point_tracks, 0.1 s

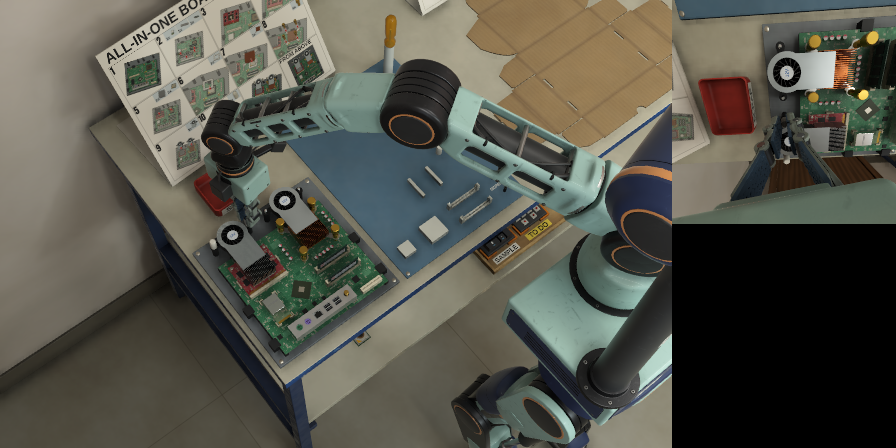R -162 -19 1654, 2 46 89, 76 57 -32, 11. Base. Camera 1521, -2 -47 -88
0: (238.6, 179.5, 1.548)
1: (240.3, 208.0, 1.659)
2: (252.5, 217.6, 1.650)
base: (0.000, 0.000, 0.000)

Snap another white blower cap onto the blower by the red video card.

0: (239.0, 181.2, 1.553)
1: (242.7, 211.2, 1.663)
2: (250.7, 217.4, 1.656)
